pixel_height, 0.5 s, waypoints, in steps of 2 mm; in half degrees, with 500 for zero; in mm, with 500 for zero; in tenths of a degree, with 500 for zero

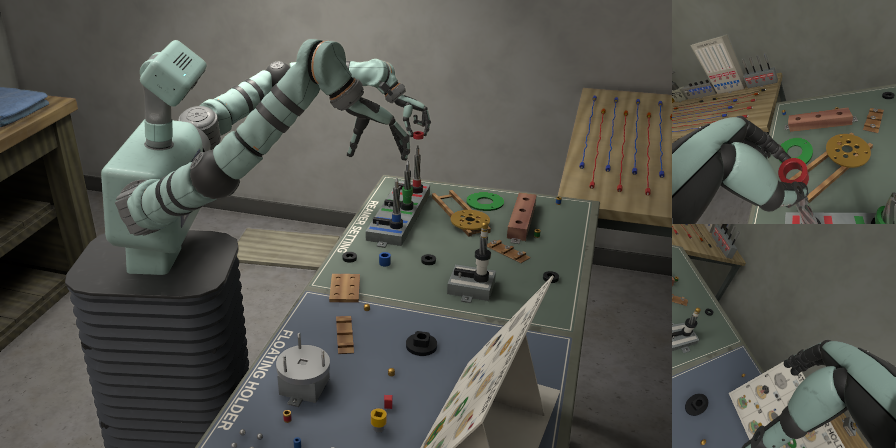R 58 585 1316, 0 100 0, 100 0 -10, 81, tips 13 -10 103, 18 89 104, 3 90 105. L 205 842 2023, 5 87 -50, -99 0 -11, 14, tips 12 -21 104, 13 -58 105, 5 -38 53. Base. Camera 1952, -2 49 87, 100 3 0

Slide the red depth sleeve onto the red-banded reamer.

R376152683500500500500t500500500i500500500m500500500 L417135549501500500486t500491498i501510498m500500500 B500500500
